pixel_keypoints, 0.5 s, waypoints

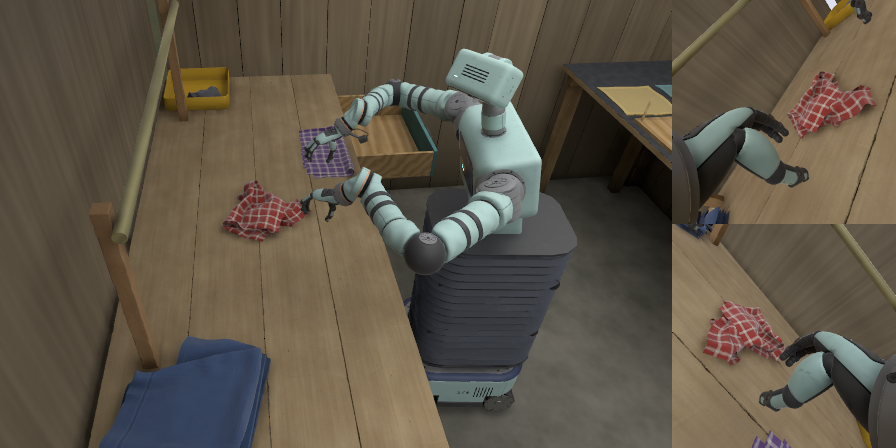R -55 -210 1702, -27 77 58, -92 -3 -38, 50, tips 13 8 105, 17 71 105, 3 71 105. L -53 -29 1480, -25 67 69, 91 41 -7, 50, tips 13 -8 105, 18 -71 105, 3 -71 106. Base. Camera 1893, 4 -75 -66

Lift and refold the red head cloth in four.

R494350503495400504472397501t499500500i500501500m500500500 L489432514489485513469473512t500495500i500505500m500505500 B500500500
